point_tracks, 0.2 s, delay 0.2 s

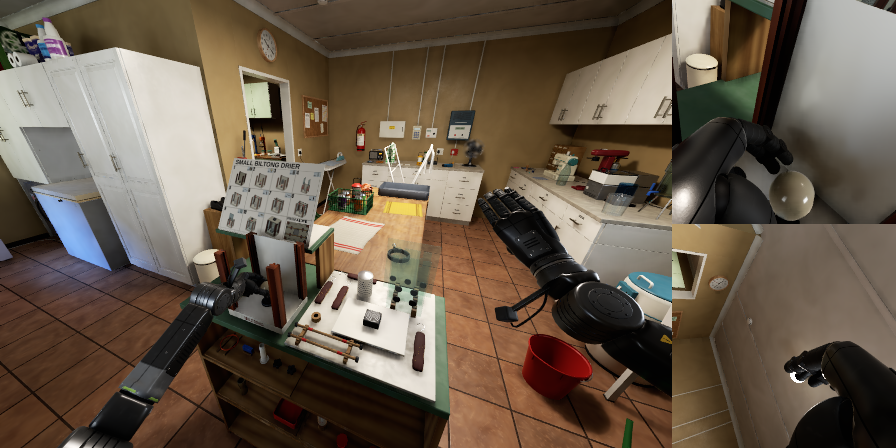R 367 -7 499, 37 -32 87, -62 -78 -2, 96, tips 15 -12 123, 21 106 124, 4 106 125, -13 107 122, -28 104 102. L -242 216 765, 62 40 67, 58 33 -74, 57, tips 15 -10 124, 24 -82 125, 6 -82 125, -10 -41 64, -21 -39 58. Base. Head 12 24. Camera 605, 0 -91 -41
0: (518.4, 240.9, 0.394)
1: (515.3, 240.4, 0.501)
2: (483.7, 199.7, 0.498)
3: (0.015, -0.012, 0.123)
4: (0.021, 0.106, 0.124)
5: (0.004, 0.106, 0.125)
6: (-0.013, 0.107, 0.122)
7: (-0.028, 0.104, 0.102)
10: (231.4, 277.8, 0.684)
11: (268.3, 292.5, 0.737)
12: (260.4, 280.3, 0.794)
13: (0.015, -0.010, 0.124)
14: (0.024, -0.082, 0.125)
15: (0.006, -0.082, 0.125)
16: (-0.010, -0.041, 0.064)
17: (-0.021, -0.039, 0.058)
base: (0.000, 0.000, 0.000)
head: (0.214, 0.416)

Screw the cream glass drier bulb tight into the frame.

0: (518.4, 240.9, 0.395)
1: (515.2, 240.4, 0.501)
2: (483.7, 199.7, 0.498)
10: (235.7, 275.4, 0.678)
11: (269.1, 293.9, 0.736)
12: (263.5, 277.1, 0.790)
13: (0.016, -0.010, 0.124)
16: (-0.010, -0.041, 0.066)
17: (-0.021, -0.039, 0.060)
